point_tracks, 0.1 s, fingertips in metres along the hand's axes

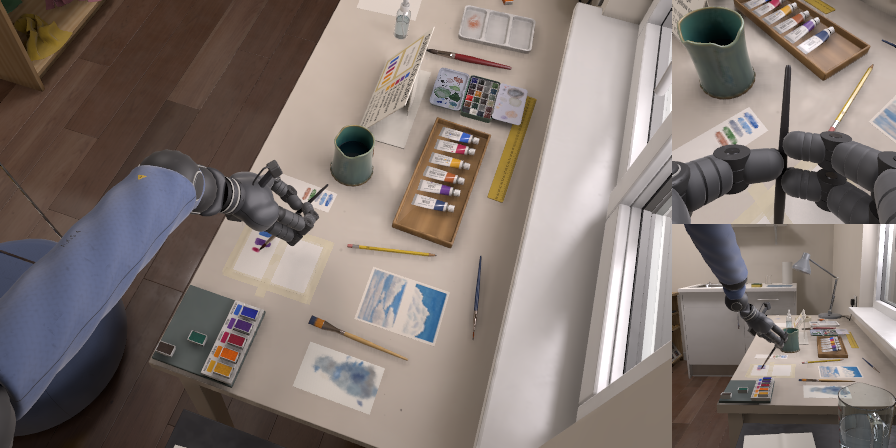R -62 -26 1166, 60 10 79, 45 78 -44, 0, tips 0 -12 158, 15 9 161, -15 9 161. Base. Camera 1823, 4 -52 -85
0: (256.3, 200.3, 1.070)
1: (299.2, 204.7, 1.170)
2: (303.9, 212.9, 1.161)
3 thumb: (0.000, -0.012, 0.158)
4 index: (0.015, 0.009, 0.161)
5 middle: (-0.015, 0.009, 0.161)
base: (0.000, 0.000, 0.000)

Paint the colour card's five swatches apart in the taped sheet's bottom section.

0: (262.8, 203.1, 1.069)
1: (305.4, 207.1, 1.168)
2: (310.1, 215.4, 1.160)
3 thumb: (0.000, 0.007, 0.139)
4 index: (0.015, -0.004, 0.154)
5 middle: (-0.015, -0.001, 0.157)
